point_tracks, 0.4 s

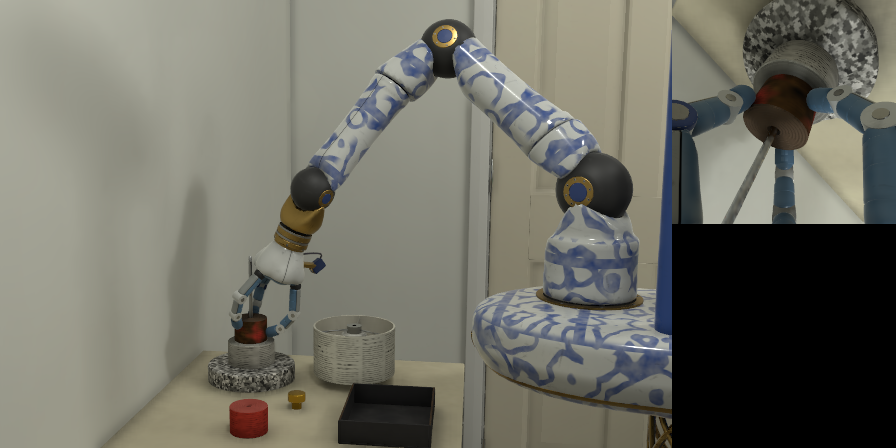R -137 167 1476, -39 89 23, 22 33 -92, 53, tips 0 -34 146, 25 15 146, -35 20 146. Base. Camera 489, 0 -99 -15
0: (281.9, 258.7, 1.449)
1: (252.6, 311.1, 1.509)
2: (258.5, 329.7, 1.443)
3: (0.000, -0.034, 0.146)
4: (0.025, 0.015, 0.146)
5: (-0.035, 0.020, 0.146)
base: (0.000, 0.000, 0.000)

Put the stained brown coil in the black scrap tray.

0: (281.7, 254.0, 1.447)
1: (253.1, 308.5, 1.501)
2: (257.7, 323.0, 1.449)
3: (0.000, -0.027, 0.145)
4: (0.017, 0.010, 0.143)
5: (-0.025, 0.015, 0.144)
